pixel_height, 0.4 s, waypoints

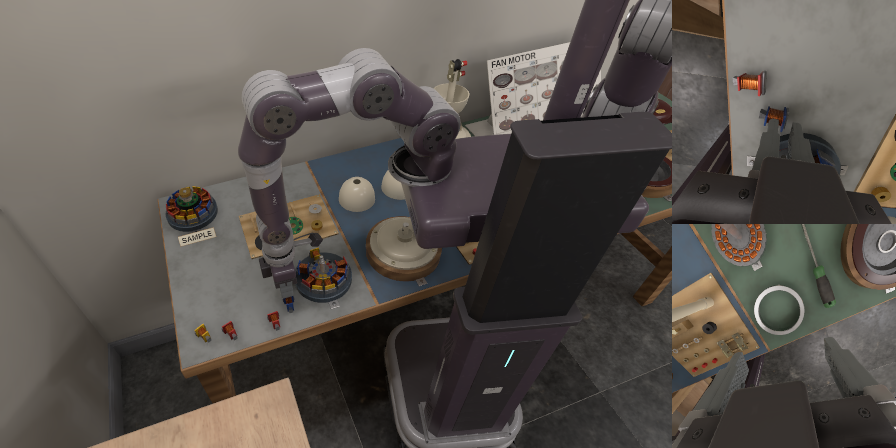R 661 720 953, 0 100 0, 100 0 8, 94. L -146 906 637, 0 100 0, -28 0 96, 15. Base. Camera 967, -2 73 68, 100 3 0

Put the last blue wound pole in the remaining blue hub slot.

R606136248 L287293039500505500500 B500500500
